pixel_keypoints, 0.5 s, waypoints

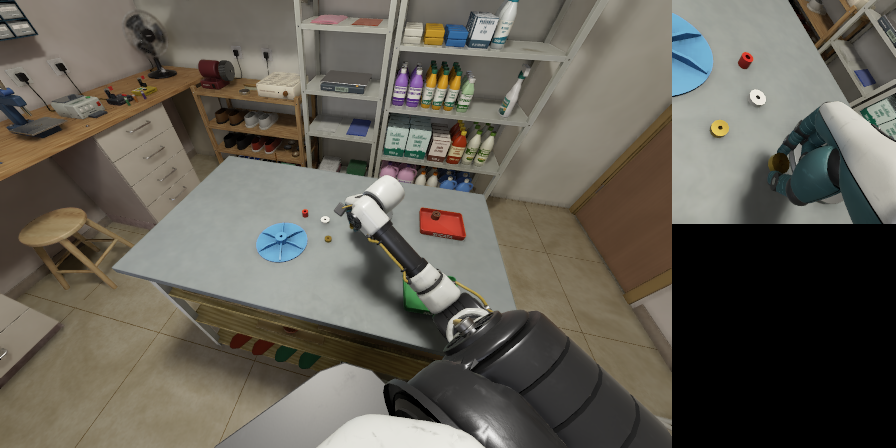R 55 2 752, -1 69 73, -38 -67 63, 8, tips 15 31 125, 15 63 125, 7 44 64, -9 41 57, -21 40 52. Base. Head -33 45. Camera 1460, 1 -69 -73

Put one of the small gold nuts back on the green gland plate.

R531399415528457429525451421t502514496i502488496m500501498r499503498l500501499 B500500500
